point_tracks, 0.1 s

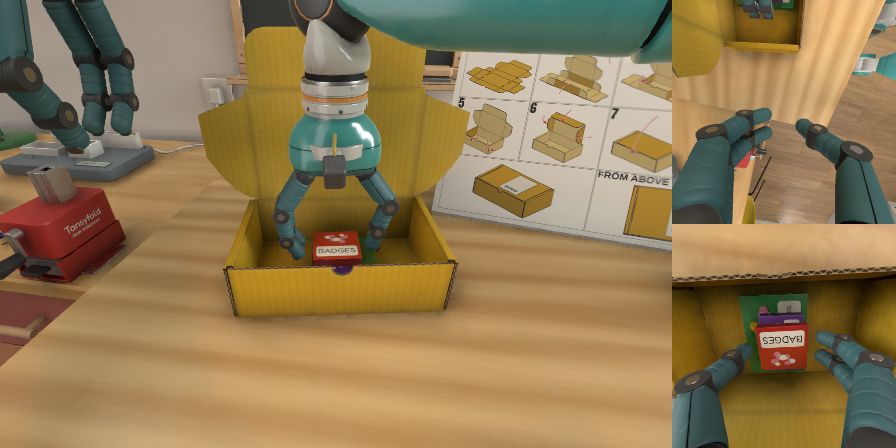R -1 19 384, 0 84 54, -100 3 -4, 70, tips 0 -44 146, 12 43 147, -12 43 147. L -194 -80 259, 0 85 53, 4 53 -85, 26, tips 0 22 145, 12 -21 146, -12 -21 146. Base. Head 0 32. Camera 267, 0 -85 -53
0: (333.9, 138.2, 0.319)
1: (372.6, 237.9, 0.385)
2: (296.0, 240.3, 0.382)
3: (0.000, -0.044, 0.146)
4: (0.012, 0.043, 0.147)
5: (-0.012, 0.043, 0.147)
10: (9.0, -82.3, 0.196)
11: (69.6, 130.0, 0.240)
12: (104.6, 114.5, 0.278)
13: (0.000, 0.022, 0.145)
14: (0.012, -0.021, 0.146)
15: (-0.012, -0.021, 0.146)
base: (0.000, 0.000, 0.000)
head: (0.001, 0.559)

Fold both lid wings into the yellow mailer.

0: (335.0, 123.9, 0.311)
1: (372.1, 228.3, 0.377)
2: (298.1, 230.9, 0.373)
3: (0.000, -0.040, 0.146)
4: (0.012, 0.039, 0.147)
5: (-0.012, 0.039, 0.147)
10: (35.0, -85.1, 0.202)
11: (89.5, 122.5, 0.246)
12: (121.1, 108.3, 0.284)
14: (0.012, -0.022, 0.146)
15: (-0.012, -0.020, 0.146)
